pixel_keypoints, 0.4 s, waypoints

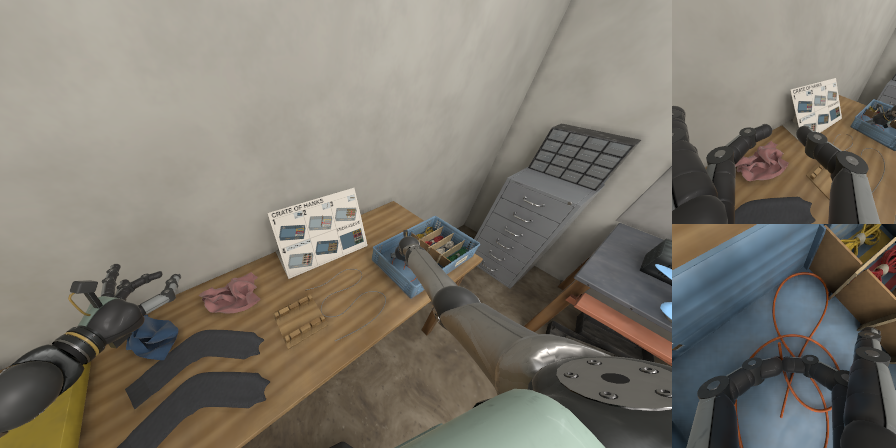R 320 154 1057, 20 30 93, 98 -7 -18, 0, tips 0 -10 129, 23 88 140, 0 5 130, -23 86 142. L -389 124 506, 17 -46 87, 99 11 -13, 28, tips 0 24 145, 23 -103 129, 0 -22 147, -23 -102 129. Base. Camera 817, 0 -77 -64

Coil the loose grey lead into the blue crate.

R569540500562547501570547498t500492500i500514489m500511500r500516487 L272647498337582499319578499t500500500i500500500m500500500r500500500 B500500500
